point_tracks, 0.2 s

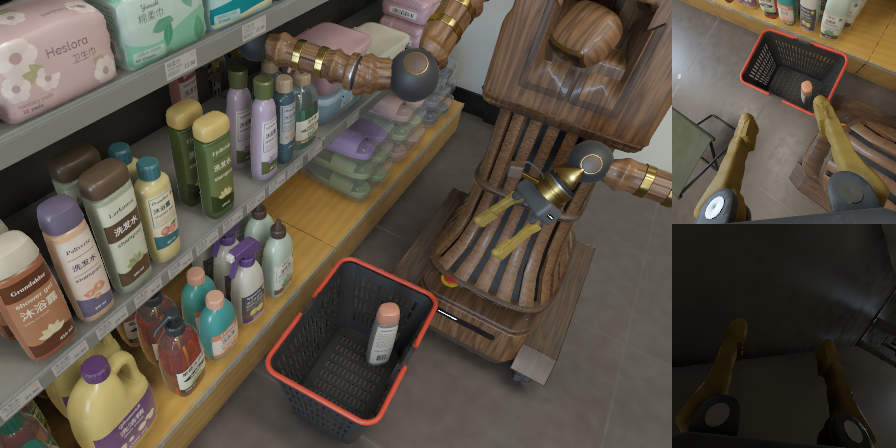R -358 -328 960, -100 6 0, 5 76 -65, 87. L 294 21 972, -67 61 42, -18 -69 70, 71. Camera 1182, 9 -72 -69
0: (207.0, 42.9, 0.960)
1: (147.9, 31.8, 0.995)
2: (136.7, 62.6, 0.925)
10: (544.9, 193.8, 0.921)
11: (482.0, 217.6, 1.003)
12: (500.8, 251.5, 0.940)

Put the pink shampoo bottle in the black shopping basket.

0: (213.2, 36.9, 0.987)
1: (160.8, 24.0, 1.033)
2: (143.9, 52.2, 0.962)
10: (544.9, 193.7, 0.921)
11: (482.0, 217.5, 1.003)
12: (500.8, 251.4, 0.940)
